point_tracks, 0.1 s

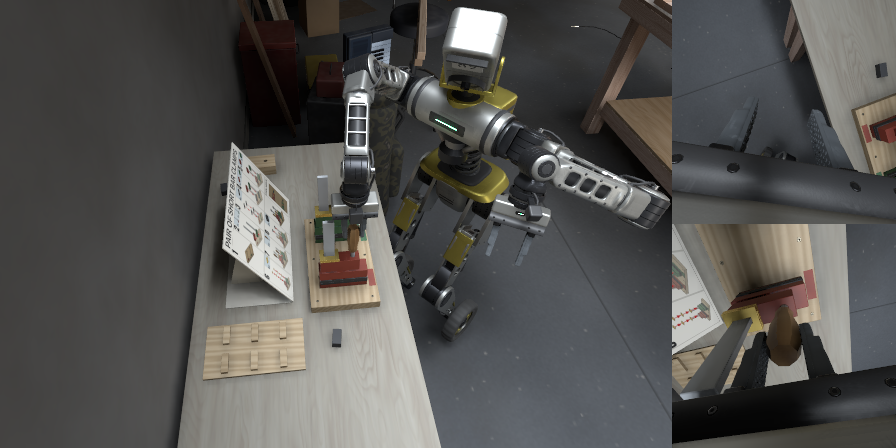R 45 21 1160, 0 68 73, 100 -6 5, 33. L 366 67 981, -17 90 41, -90 -31 30, 53. Base. Camera 1102, -1 -68 -74
0: (353.7, 197.6, 1.072)
1: (342.2, 231.9, 1.159)
2: (362.6, 230.6, 1.161)
10: (522.0, 203.4, 0.932)
11: (486.2, 248.1, 0.992)
12: (520.2, 259.3, 0.970)
base: (0.000, 0.000, 0.000)

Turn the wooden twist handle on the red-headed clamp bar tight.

0: (353.6, 197.5, 1.072)
1: (348.5, 231.5, 1.159)
2: (356.2, 231.0, 1.160)
10: (521.9, 203.4, 0.932)
11: (486.1, 248.1, 0.992)
12: (520.1, 259.3, 0.970)
